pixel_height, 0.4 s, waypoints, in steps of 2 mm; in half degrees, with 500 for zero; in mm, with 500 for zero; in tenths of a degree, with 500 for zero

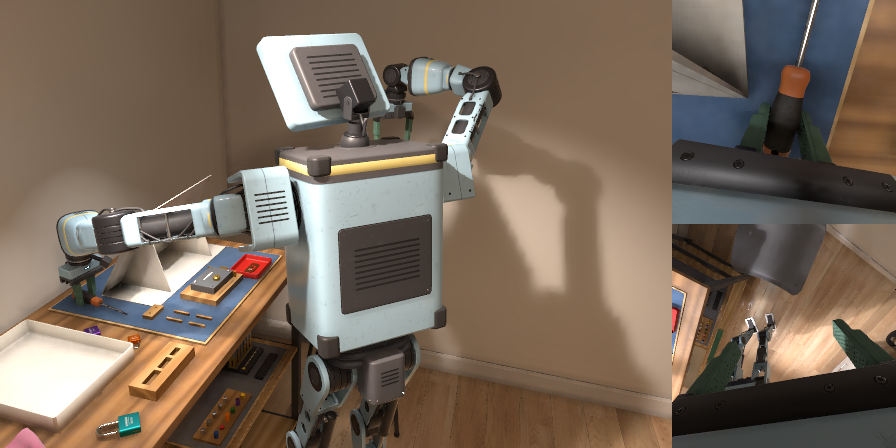R 204 469 1796, 0 100 0, 90 0 44, 110. L -697 856 1360, -1 100 0, -44 0 -90, 33. Base. Camera 1728, 1 40 92, 100 -3 0

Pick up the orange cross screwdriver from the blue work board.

L084289450500504500467 B500500500
